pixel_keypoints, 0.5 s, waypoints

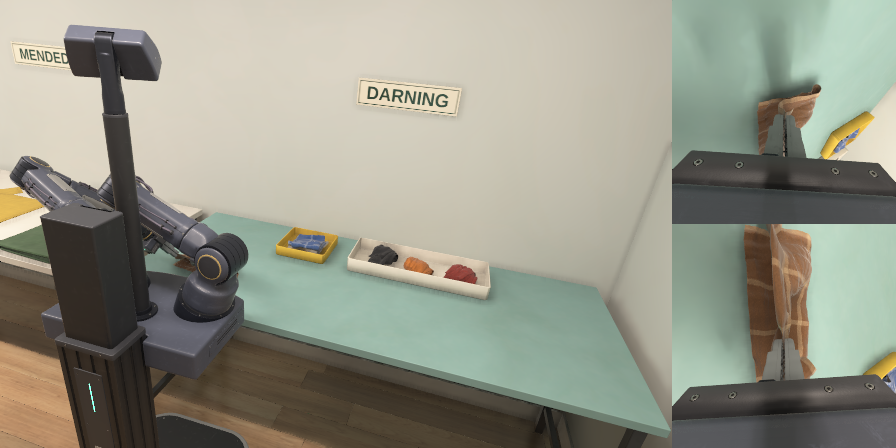R -486 148 1606, -11 49 87, 36 -79 49, 2. L -631 114 1653, 51 61 60, 36 -79 50, 2. Base. Camera 861, 8 -92 -40

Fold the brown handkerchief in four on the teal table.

R366545499369569498374558501 L314522499340543501335554498 B501500500
